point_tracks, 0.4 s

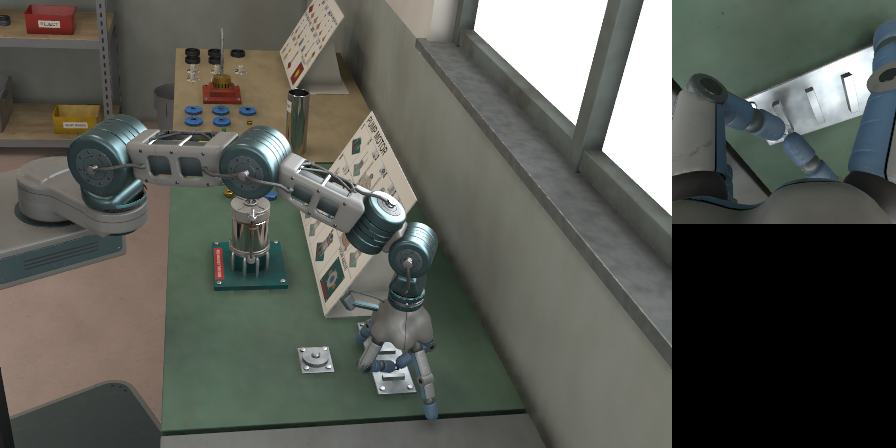R 102 266 1358, -8 86 50, 86 -20 48, 5, tips 0 -12 126, 109 0 149, 0 12 126, -110 0 149. Base. Camera 919, 8 -86 -50
0: (401.4, 319.4, 1.297)
1: (387.0, 375.6, 1.352)
2: (398.7, 371.5, 1.364)
3: (0.000, -0.012, 0.126)
4: (0.109, 0.000, 0.149)
5: (0.000, 0.012, 0.126)
6: (-0.110, 0.000, 0.149)
base: (0.000, 0.000, 0.000)

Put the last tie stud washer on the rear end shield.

0: (393.3, 289.2, 1.288)
1: (380.0, 346.7, 1.344)
2: (390.3, 343.4, 1.354)
3: (0.000, -0.011, 0.125)
4: (0.103, 0.000, 0.153)
5: (0.000, 0.010, 0.125)
6: (-0.103, 0.000, 0.153)
